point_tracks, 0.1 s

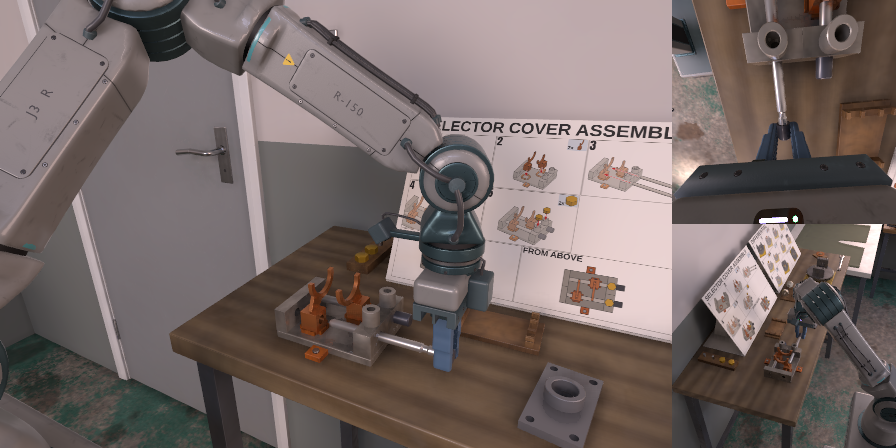R 133 156 534, 5 93 35, 50 -33 80, 17. Base. Camera 373, -5 -93 -35
0: (449.5, 262.5, 0.491)
1: (440.7, 361.0, 0.519)
2: (449.8, 343.7, 0.548)
base: (0.000, 0.000, 0.000)

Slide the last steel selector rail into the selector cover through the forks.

0: (419.6, 256.8, 0.508)
1: (414.4, 348.5, 0.543)
2: (420.0, 339.7, 0.559)
